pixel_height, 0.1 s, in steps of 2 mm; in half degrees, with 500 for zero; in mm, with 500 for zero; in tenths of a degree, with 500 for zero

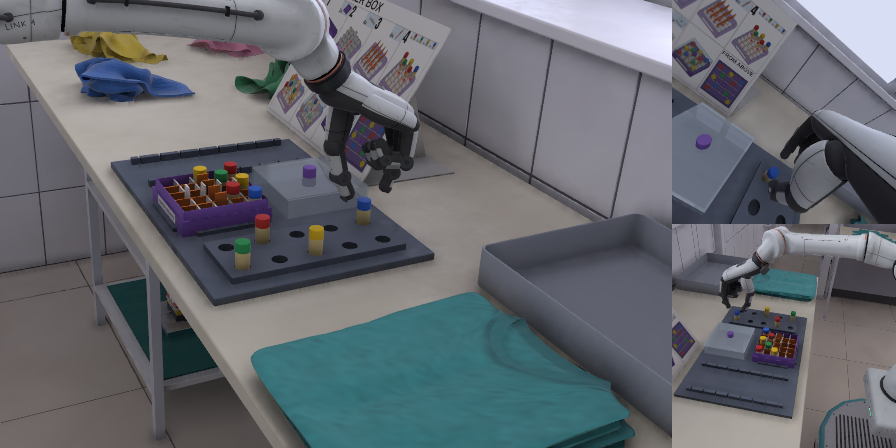R 73 513 1205, 3 100 2, 88 -4 47, 25, tips 21 34 176, 22 99 178, 9 62 105, -14 57 94, -30 55 85. Base. Camera 1460, 2 43 90, 100 -5 0

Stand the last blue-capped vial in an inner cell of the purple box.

R365186470500500500498t500502500i500497500m500500500r500500500l500500500 B500500500
